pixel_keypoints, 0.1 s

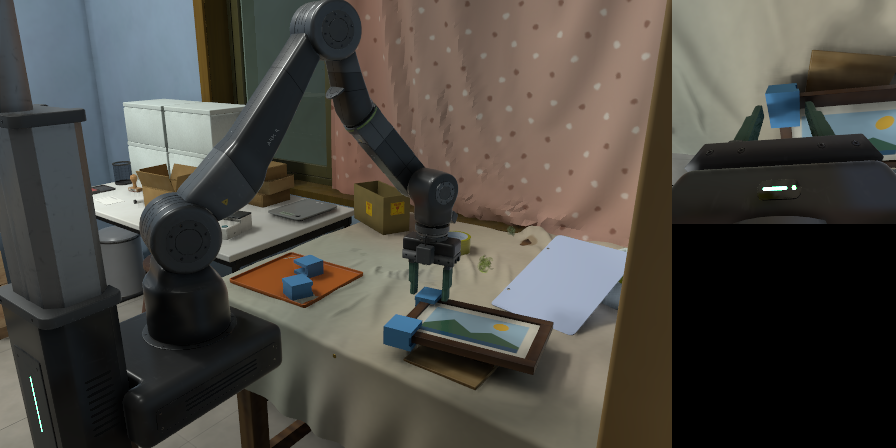R 199 143 1155, 1 95 31, 86 15 -49, 60. Base. Camera 572, -2 -95 -31

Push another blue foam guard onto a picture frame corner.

R596519498 B500500500
